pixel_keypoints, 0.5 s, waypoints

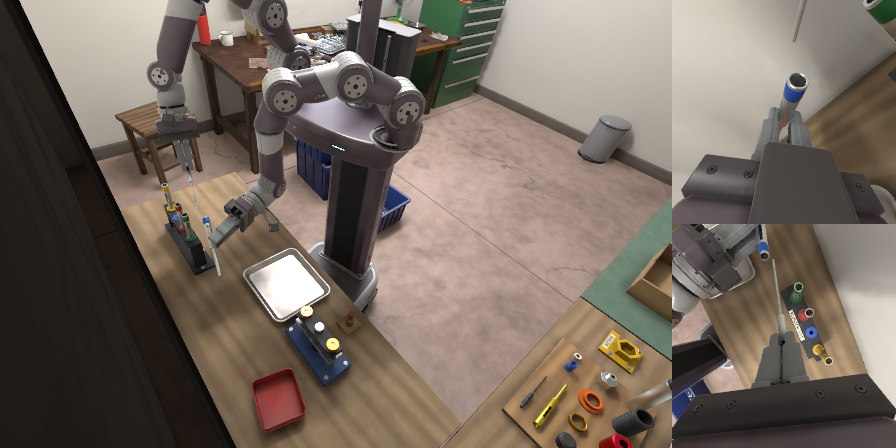R -400 -157 933, 5 90 44, -91 23 -36, 6. L -307 40 885, -56 68 -48, -24 42 88, 16. Base. Camera 1625, 9 -71 -70

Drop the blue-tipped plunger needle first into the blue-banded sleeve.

R347352506361420505354421508 L411476500380524492379520508 B500500500
